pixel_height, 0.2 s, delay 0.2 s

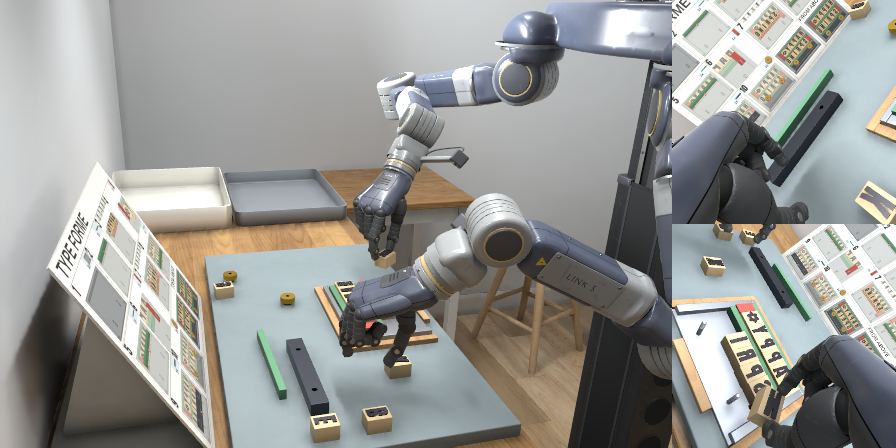R 93 414 996, -3 100 -3, -64 -4 -76, 16, tips 15 25 124, 16 67 126, 7 45 63, -10 42 56, -22 42 51. L 54 431 686, -13 99 2, 98 14 -17, 24, tips 15 -20 124, 15 -74 126, 7 -44 74, -10 -40 66, -22 -39 59. Base. Camera 518, 1 35 94, 100 -3 0

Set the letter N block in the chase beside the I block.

R391281091488559518485t501514497i502487497m500499500r500502499l500500500 L368352086500500500499t500500500i500500500m500500499r500500500l500500500 B500500500
